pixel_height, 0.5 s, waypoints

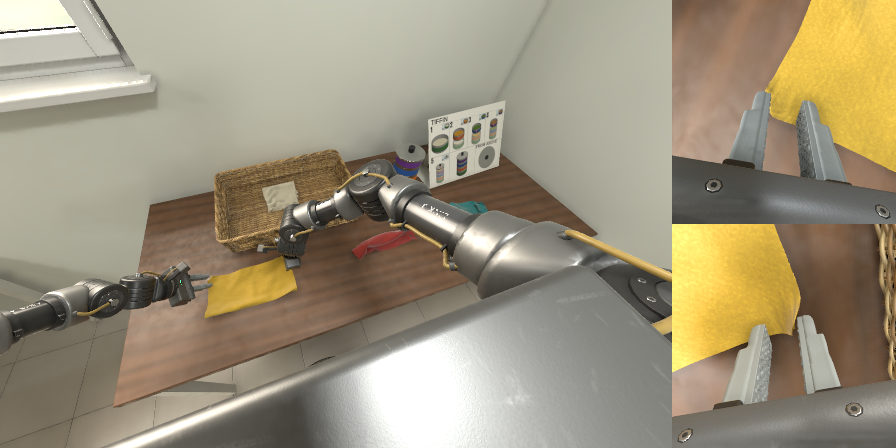R -171 753 398, -23 94 26, -27 -32 91, 22. L -441 753 308, 34 82 46, 46 28 -84, 22. Base. Camera 783, 0 81 59, 100 0 0

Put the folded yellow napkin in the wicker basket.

R287249051508501502500 L201274051506496502500 B500500500
